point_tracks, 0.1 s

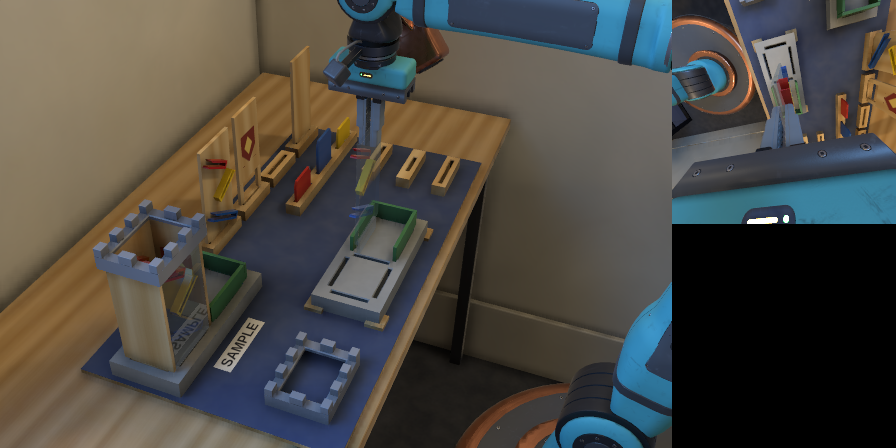R 49 -127 1121, 0 80 60, -93 -23 30, 5. Camera 842, 0 -80 -60
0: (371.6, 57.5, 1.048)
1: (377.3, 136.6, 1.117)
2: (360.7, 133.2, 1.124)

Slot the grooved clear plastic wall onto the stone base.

0: (388.9, 82.5, 1.026)
1: (391.9, 161.5, 1.095)
2: (378.4, 158.6, 1.101)
